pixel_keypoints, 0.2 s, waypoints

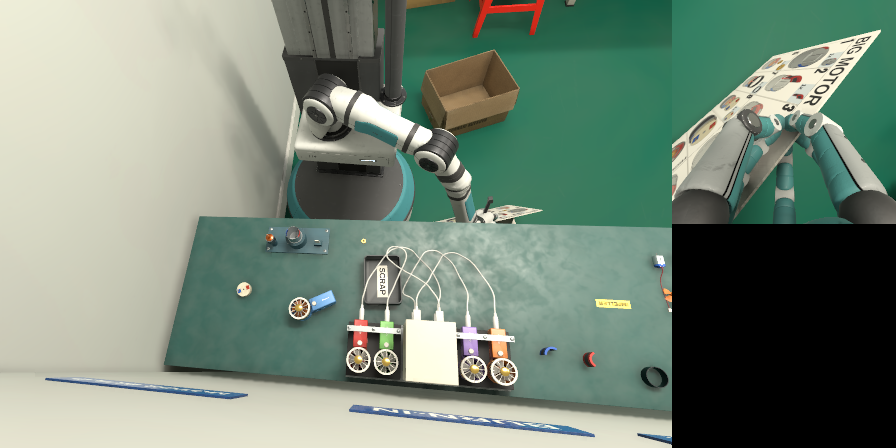R 638 -14 1473, 64 -9 76, 22 97 -7, 11, tips 0 -10 146, 10 -2 147, 9 14 146, -7 12 147, -10 -4 147. Base. Camera 1681, -13 -38 -92

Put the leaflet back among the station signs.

R642495501651489500652495501t500502498i496502497m498496498r502495498l503505497 B500500500
